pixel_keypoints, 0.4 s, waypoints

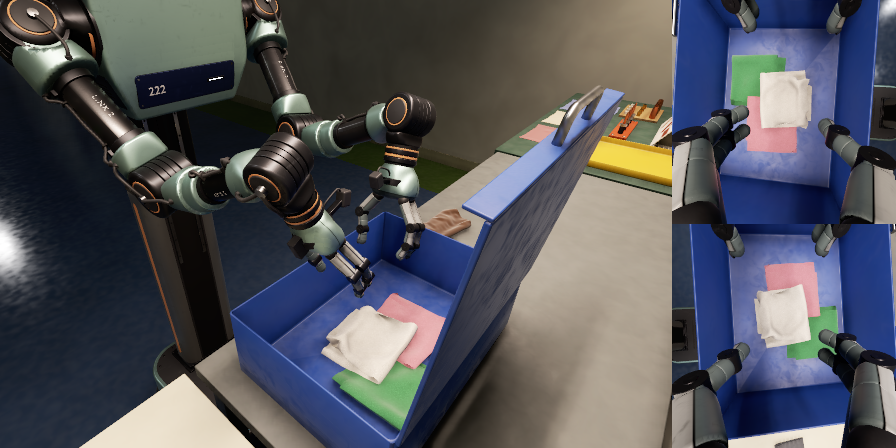R 6 84 658, 33 66 68, 74 26 -62, 76, tips 0 -47 145, 12 46 147, -12 46 147. L 87 36 734, -18 97 18, -76 -25 60, 76, tips 0 47 146, 12 -46 147, -12 -46 147. Base. Camera 1458, 0 -84 -54

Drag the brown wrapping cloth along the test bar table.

R477501504482557505527588501t500500500i500500500m500500500 L560432504525515505570538501t500500500i500500500m500500500 B487595509
